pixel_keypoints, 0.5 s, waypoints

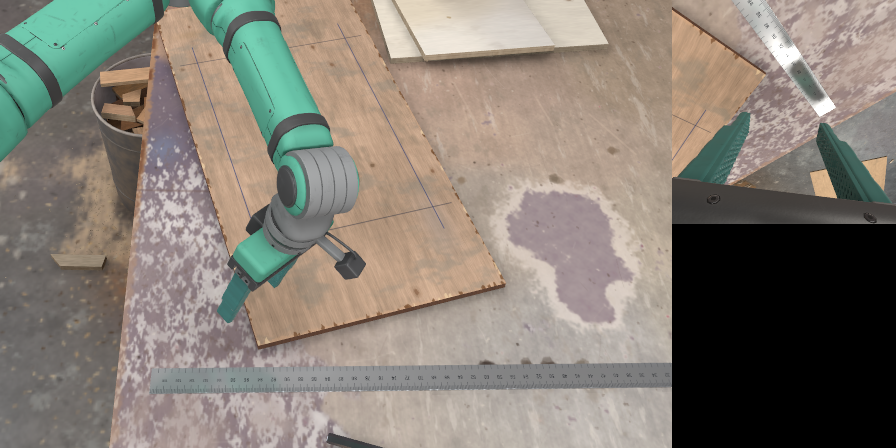R -114 93 1139, -35 51 79, -64 48 -59, 77. Camera 1923, 5 -64 -77

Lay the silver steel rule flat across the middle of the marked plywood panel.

R386621557355640539339715541
